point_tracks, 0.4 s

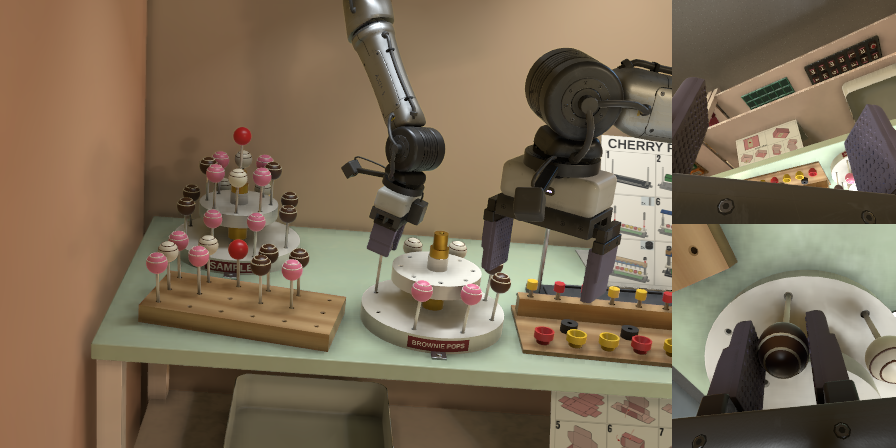R 80 32 1695, -28 88 37, 37 -26 89, 30. L 201 44 973, -8 94 34, -80 -27 54, 94. Base. Camera 724, 8 -94 -34
0: (404.3, 177.7, 1.651)
1: (377.4, 246.2, 1.673)
2: (387.3, 238.0, 1.718)
10: (562.5, 148.6, 0.932)
11: (490.9, 251.5, 1.004)
12: (598.4, 286.0, 0.942)
base: (0.000, 0.000, 0.000)

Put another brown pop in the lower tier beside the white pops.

0: (402.7, 186.7, 1.655)
1: (376.0, 254.9, 1.678)
2: (385.8, 246.6, 1.722)
10: (562.5, 148.5, 0.932)
11: (490.9, 251.4, 1.004)
12: (598.3, 285.9, 0.942)
